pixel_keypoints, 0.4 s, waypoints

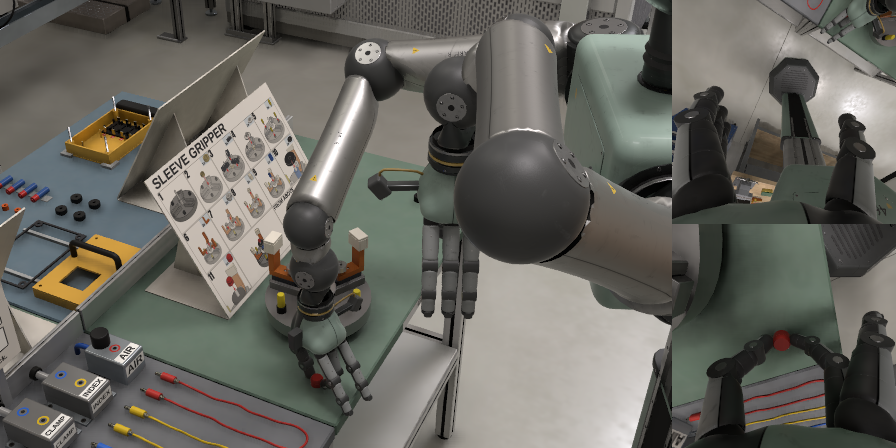R -29 259 1519, 2 82 57, 72 38 -58, 17, tips 0 -21 145, 23 90 140, 0 13 146, -23 90 140. L 134 49 1089, 1 81 59, 6 -59 81, 126, tips 0 76 145, 23 -74 147, 0 -74 147, -23 -74 147. Base. Camera 1119, -1 -81 -59

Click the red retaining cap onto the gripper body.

R479614488477693486485702491t500509497i500495502m500489495r500494503 L615436500 B500500500
